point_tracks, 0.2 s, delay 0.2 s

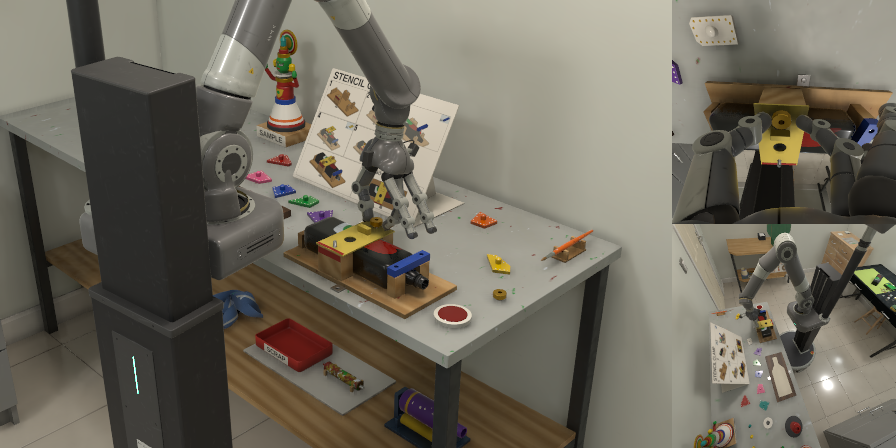R 91 -16 1933, -11 93 34, 69 32 -65, 33, tips 0 -29 176, 30 121 160, 0 27 178, -30 121 160. Base. Camera 950, -1 -89 -45
0: (384.3, 161.8, 1.892)
1: (368.5, 211.7, 1.950)
2: (386.3, 219.3, 1.916)
3: (0.000, -0.029, 0.176)
4: (0.030, 0.121, 0.160)
5: (0.000, 0.027, 0.178)
6: (-0.030, 0.121, 0.160)
base: (0.000, 0.000, 0.000)

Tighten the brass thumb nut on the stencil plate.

0: (383.5, 163.7, 1.877)
1: (373.4, 212.1, 1.947)
2: (391.5, 219.7, 1.912)
3: (0.000, -0.030, 0.176)
4: (0.030, 0.124, 0.158)
5: (0.000, 0.026, 0.178)
6: (-0.030, 0.124, 0.158)
